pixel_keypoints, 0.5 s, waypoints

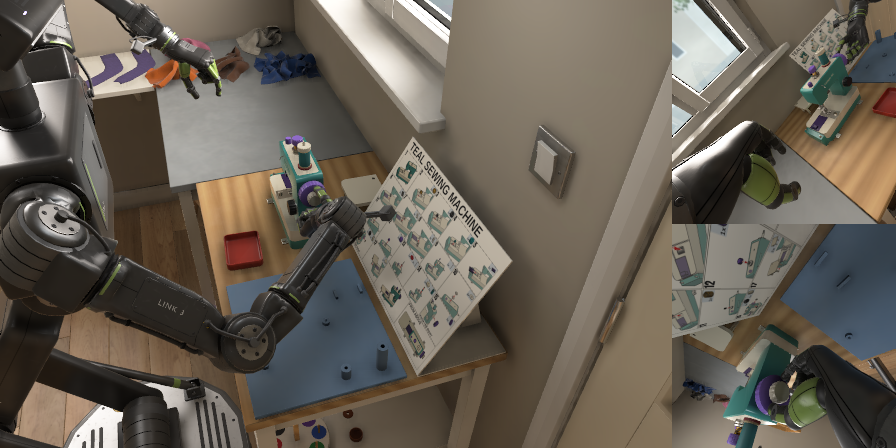R -43 -49 1243, -30 -61 73, -12 78 61, 23, tips 16 20 125, 15 73 126, 6 43 74, -10 40 66, -21 40 59. L -331 -337 1455, 18 77 62, -97 6 22, 29, tips 15 -16 124, 15 -77 125, 6 -43 74, -10 -40 66, -21 -39 60. Base. Camera 930, -1 -77 -64

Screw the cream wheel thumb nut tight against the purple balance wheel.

R496516499473459501486469498t500500500i499500500m500500500r500500500l500500500 L355236500t500501500i500500500m500500500l500500500 B500500500
